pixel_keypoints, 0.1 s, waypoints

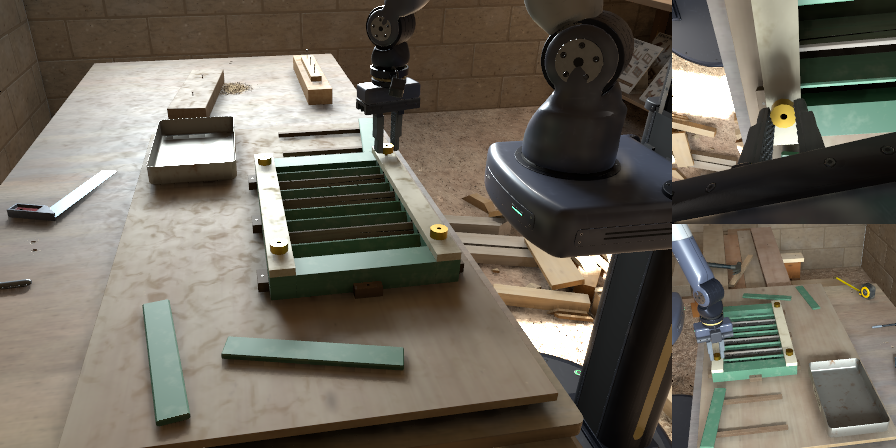R 98 -154 1144, 1 88 48, -93 19 -33, 23. Base. Camera 520, 0 -88 -48

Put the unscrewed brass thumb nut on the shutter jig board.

R552289501554380497544381504 B500500501
